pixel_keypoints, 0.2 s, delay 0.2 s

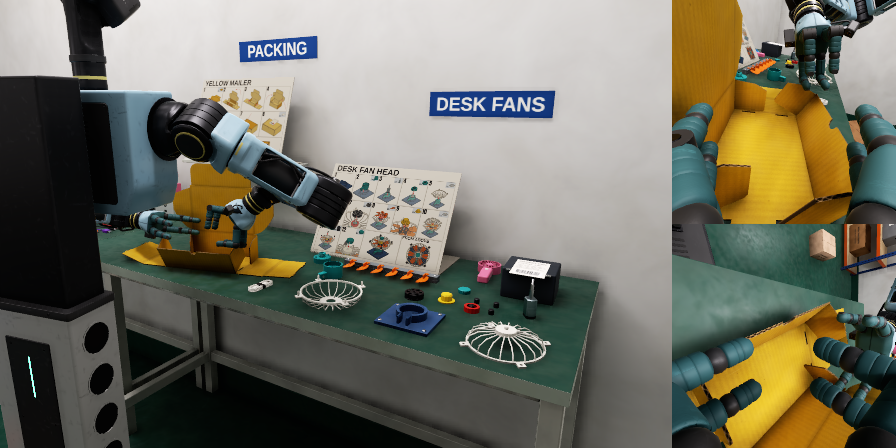R -328 37 1308, -76 61 21, -58 -79 20, 41, tips 19 -29 113, 19 28 113, -19 28 113, -19 -26 111. L -447 12 1411, 94 18 -30, -32 7 -95, 112, tips 19 66 131, 19 -66 131, -19 -68 131, -19 66 131. Base. Camera 455, 0 -97 -24

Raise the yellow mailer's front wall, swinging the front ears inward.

R415482521390537520377507521t500500500i500500500m500500500r500494502 L312501500332516502359508501t500500500i500499499m500488493r500501499 B500500500
